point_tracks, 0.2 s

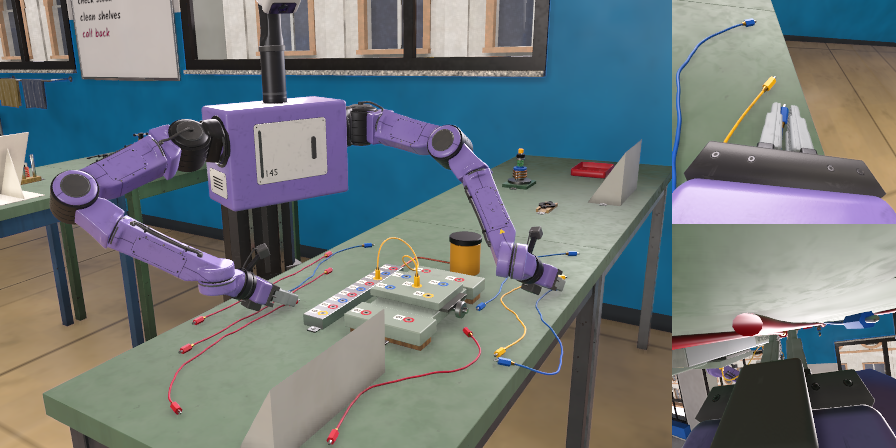R -110 175 1478, 69 30 65, -62 -21 76, 12. L 527 142 1513, 69 30 66, 63 20 -75, 12. Base. Camera 605, -3 -96 -29
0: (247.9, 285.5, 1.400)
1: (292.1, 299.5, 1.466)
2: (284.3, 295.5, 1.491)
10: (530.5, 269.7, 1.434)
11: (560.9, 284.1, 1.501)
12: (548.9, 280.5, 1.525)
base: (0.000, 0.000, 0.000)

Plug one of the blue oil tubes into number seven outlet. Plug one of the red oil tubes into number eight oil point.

0: (248.0, 285.5, 1.400)
1: (290.7, 298.8, 1.471)
2: (285.8, 296.3, 1.486)
10: (530.6, 268.1, 1.433)
11: (558.8, 282.0, 1.504)
12: (551.3, 279.7, 1.519)
base: (0.000, 0.000, -0.001)
